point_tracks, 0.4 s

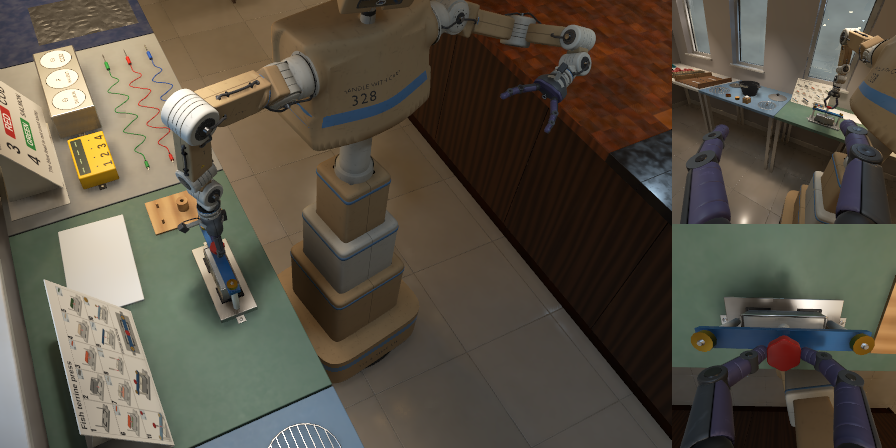R -328 61 1678, -3 62 78, -42 -72 55, 35, tips 0 -26 146, 0 25 146. L 514 -303 1643, -69 63 -35, -72 -65 25, 126, tips 0 75 146, 0 -74 147. Base. Camera 1528, 3 -62 -78
0: (210.2, 217.8, 1.584)
1: (219.1, 252.6, 1.663)
2: (212.9, 237.9, 1.693)
3: (0.000, -0.026, 0.146)
4: (0.000, 0.025, 0.146)
10: (550.9, 86.1, 1.686)
11: (504.3, 94.4, 1.662)
12: (547.5, 127.1, 1.625)
13: (0.000, 0.075, 0.146)
14: (0.000, -0.074, 0.147)
base: (0.000, 0.000, 0.000)

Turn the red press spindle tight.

0: (210.1, 217.8, 1.584)
1: (211.4, 250.2, 1.667)
2: (220.4, 240.3, 1.689)
3: (0.000, -0.010, 0.140)
4: (0.000, 0.002, 0.137)
10: (550.8, 86.1, 1.686)
11: (504.3, 94.4, 1.661)
12: (547.5, 127.1, 1.625)
